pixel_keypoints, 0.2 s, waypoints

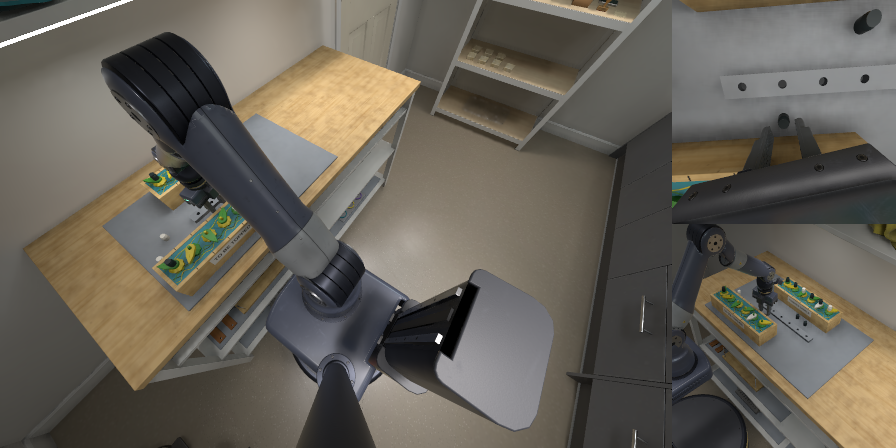R -388 -61 735, 0 47 88, 38 -81 44, 33. Base. Camera 674, 0 -47 -88

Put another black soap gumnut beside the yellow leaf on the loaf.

R362436500 B500500500
